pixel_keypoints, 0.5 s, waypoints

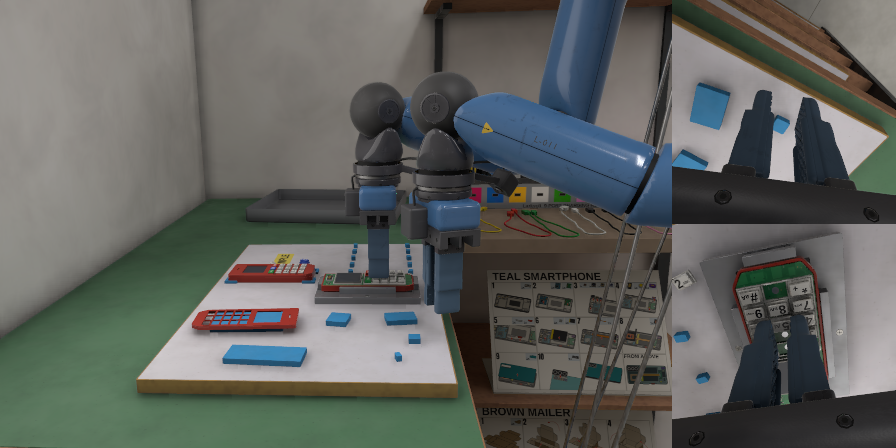R 62 62 904, 3 97 22, -8 22 -97, 12. L 125 88 740, 2 97 22, 25 21 -95, 20. Base. Camera 322, -3 -97 -22

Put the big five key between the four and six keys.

R541441500542556508541571492 B500500500
